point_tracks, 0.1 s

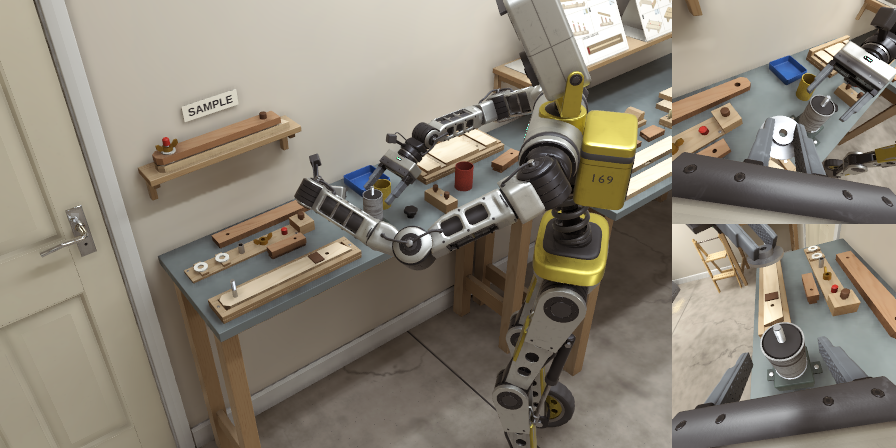R 119 -87 1922, -63 77 -3, -59 -45 67, 84. L -7 -76 1815, 25 -2 97, 96 11 -25, 25. Base. Camera 2030, -6 -81 -59
0: (404.8, 158.7, 1.926)
1: (389.6, 199.9, 1.887)
2: (366.2, 184.2, 1.957)
10: (319.7, 193.2, 1.699)
11: (340.4, 195.0, 1.809)
12: (324.0, 193.4, 1.820)
base: (0.000, 0.000, 0.000)

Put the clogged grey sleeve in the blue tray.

0: (398.8, 165.7, 1.925)
1: (383.2, 206.9, 1.886)
2: (360.2, 191.0, 1.956)
10: (319.7, 193.3, 1.699)
11: (335.9, 194.6, 1.812)
12: (328.4, 193.9, 1.817)
